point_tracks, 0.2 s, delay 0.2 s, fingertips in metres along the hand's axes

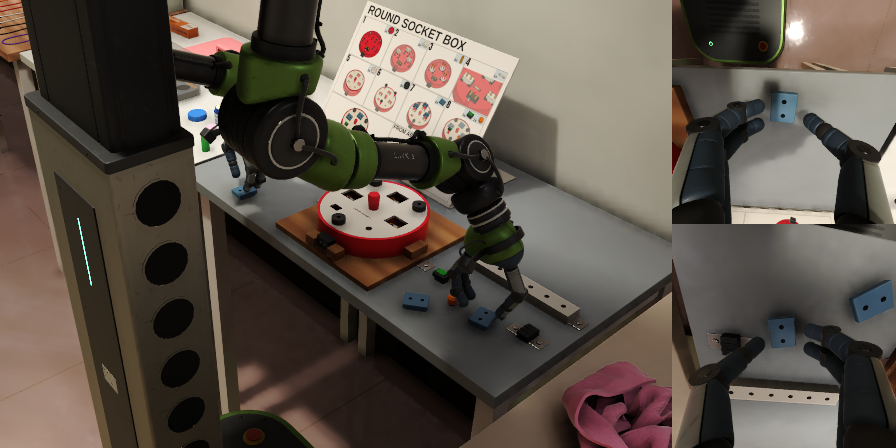R 233 123 1269, -3 83 56, -80 -35 48, 42, tips 0 -30 146, 12 29 147, -12 29 147. L -181 -93 1592, 1 85 53, -60 -42 68, 43, tips 0 31 145, 12 -29 147, -12 -29 147. Base. Camera 836, 1 -84 -55
0: (493.7, 238.9, 1.202)
1: (501.3, 309.4, 1.254)
2: (465.8, 293.6, 1.284)
3 thumb: (0.000, -0.030, 0.146)
4 index: (0.012, 0.029, 0.147)
5 middle: (-0.012, 0.029, 0.147)
10: (238.5, 119.9, 1.528)
11: (234.6, 169.7, 1.613)
12: (251.2, 181.9, 1.570)
13 thumb: (0.000, 0.031, 0.145)
14 index: (0.012, -0.029, 0.147)
15 middle: (-0.012, -0.029, 0.147)
base: (0.000, 0.000, 0.000)

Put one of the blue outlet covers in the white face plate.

0: (493.1, 248.5, 1.210)
1: (498.1, 317.0, 1.264)
2: (467.6, 303.2, 1.290)
3 thumb: (0.000, -0.025, 0.146)
4 index: (0.012, 0.025, 0.147)
5 middle: (-0.012, 0.025, 0.147)
10: (238.4, 119.9, 1.528)
11: (234.6, 169.8, 1.613)
12: (251.1, 181.9, 1.571)
